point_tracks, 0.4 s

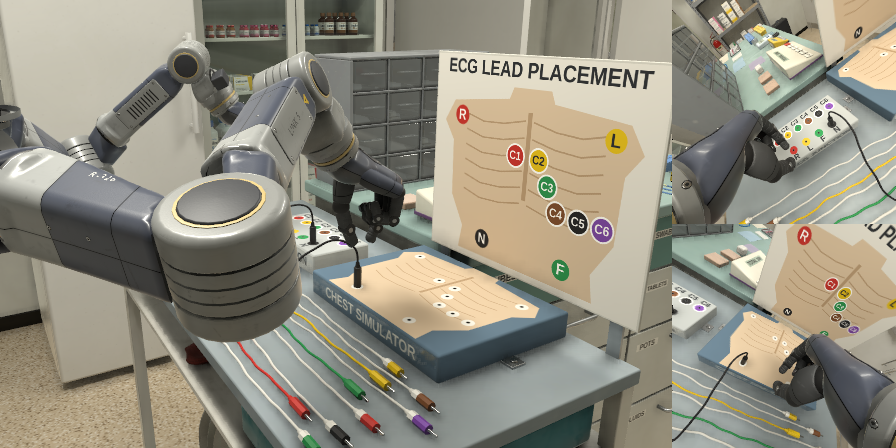R 35 15 830, -5 90 44, 88 -17 45, 5, tips 15 33 124, 15 62 126, 7 44 74, -10 40 66, -21 40 59. L -138 -93 1158, 5 98 18, -91 12 -39, 5, tips 15 -32 124, 16 -61 125, 6 -43 74, -10 -40 66, -21 -39 60. Base. Camera 422, -1 -95 -31
0: (367.5, 148.9, 0.777)
1: (352.8, 235.7, 0.824)
2: (368.7, 232.4, 0.835)
3: (0.015, 0.033, 0.124)
4: (0.015, 0.062, 0.126)
5: (0.007, 0.044, 0.074)
6: (-0.010, 0.040, 0.066)
7: (-0.021, 0.040, 0.059)
10: (256.4, 107.8, 1.137)
11: (254.6, 173.6, 1.153)
12: (267.5, 172.4, 1.163)
13: (0.015, -0.032, 0.124)
14: (0.016, -0.061, 0.125)
15: (0.006, -0.043, 0.074)
16: (-0.010, -0.040, 0.066)
17: (-0.021, -0.039, 0.060)
base: (0.000, 0.000, 0.000)

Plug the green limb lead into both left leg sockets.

0: (347.0, 155.5, 0.757)
1: (347.4, 252.5, 0.775)
2: (364.2, 248.6, 0.787)
4: (0.015, 0.061, 0.125)
7: (-0.021, 0.039, 0.060)
10: (228.3, 110.3, 1.143)
11: (221.9, 171.8, 1.189)
12: (234.9, 170.6, 1.200)
13: (0.015, -0.031, 0.125)
14: (0.016, -0.062, 0.126)
17: (-0.020, -0.039, 0.059)
